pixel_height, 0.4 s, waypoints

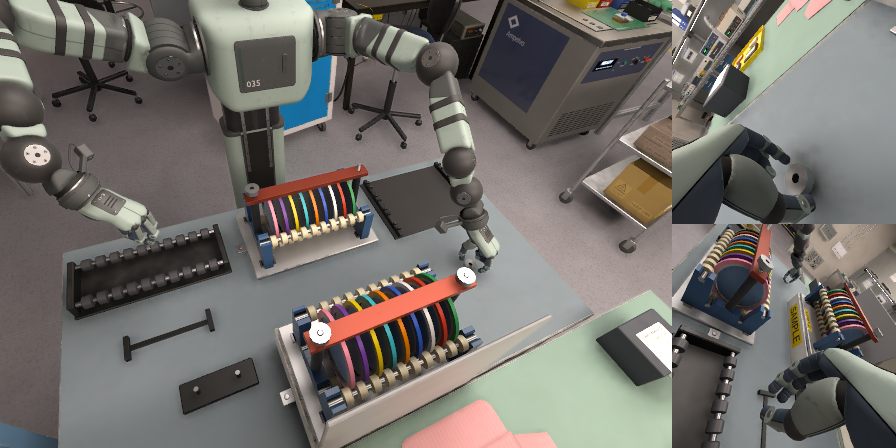R -316 555 398, 0 100 0, 99 0 -15, 13, tips 13 26 104, 20 51 105, 5 52 105, -9 33 55. L 404 716 480, 0 100 0, -76 0 65, 25, tips 12 -14 105, 13 -65 106, 5 -36 62, -8 -34 55. Base. Camera 734, 7 77 63, 100 -9 0

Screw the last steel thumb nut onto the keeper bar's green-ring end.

Rt500500500i500500500m500500500r500500499 L470264011500499500501t500500500i500499500m500500500r499500500 B500500500
